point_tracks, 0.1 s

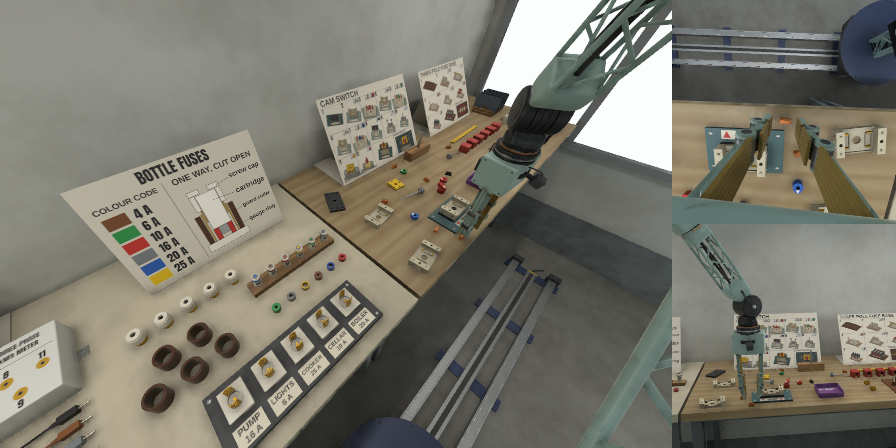R 409 2 739, 0 68 73, -80 44 -41, 43. Base. Camera 602, 0 -69 -72
0: (488.5, 193.1, 0.651)
1: (475.9, 219.1, 0.752)
2: (464.1, 228.3, 0.726)
base: (0.000, 0.000, 0.000)

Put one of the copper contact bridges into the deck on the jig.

0: (488.6, 194.8, 0.652)
1: (476.2, 221.1, 0.752)
2: (464.2, 230.1, 0.725)
